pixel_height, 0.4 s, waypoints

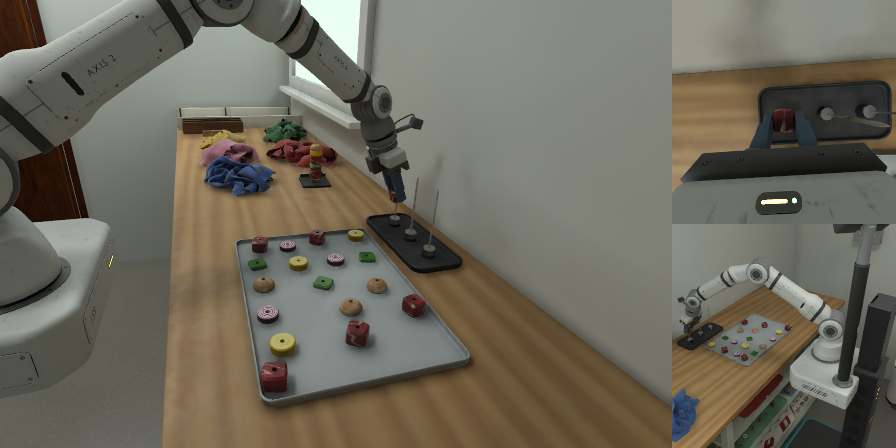R 159 321 884, 36 93 12, 35 -1 -94, 30. Base. Camera 412, 2 42 91, 100 -4 0

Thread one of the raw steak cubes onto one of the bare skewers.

R394208049500500500497 B500500500
